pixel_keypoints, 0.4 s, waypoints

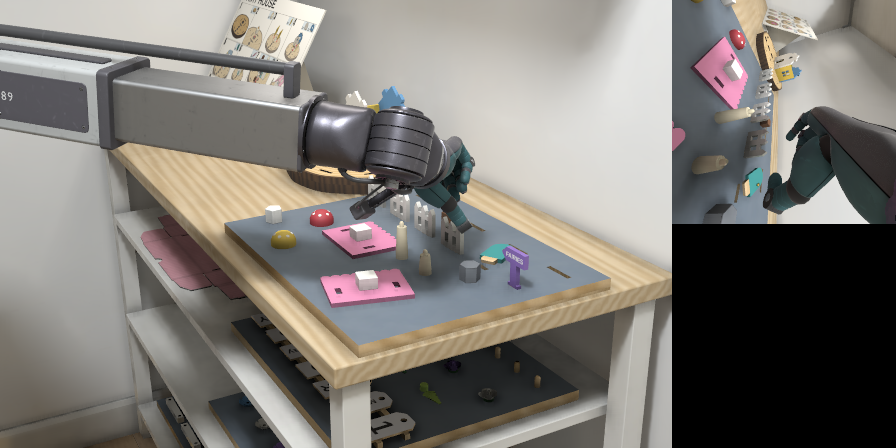R 161 -20 1204, 59 61 53, -13 -58 81, 32, tips 16 13 110, 16 83 113, 6 36 87, -9 32 78, -19 32 70. Base. Camera 505, -3 -93 -36

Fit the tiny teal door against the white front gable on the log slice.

R582382503625494506627464496t500507495i501492492m500500500r500500499l501501500 B500500500
